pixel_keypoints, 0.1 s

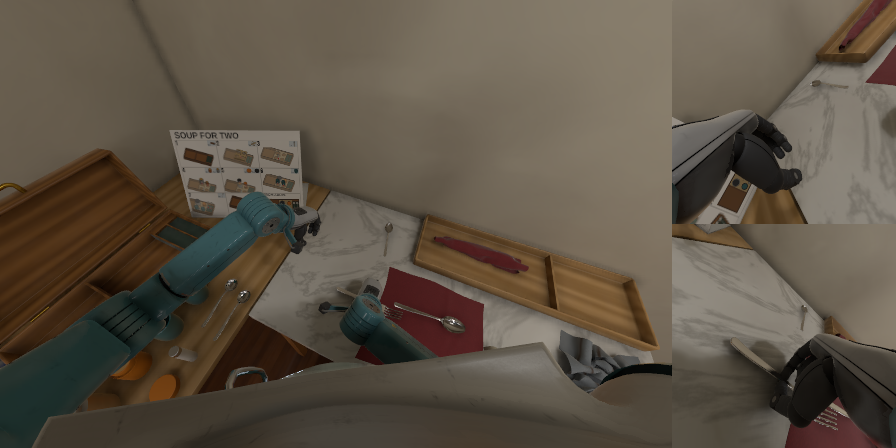R 85 224 648, 0 61 79, 46 -70 54, 0, tips 18 36 107, 19 54 108, 6 45 64. L -79 36 641, 0 61 79, -54 67 -51, 28, tips 15 -25 124, 21 -68 125, 4 -68 125. Base. Camera 1493, 0 -61 -79

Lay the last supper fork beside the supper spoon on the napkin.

R534591498t501504499i501496498m500500500 L467476500468524503476511497i500500500m500500500 B500500500
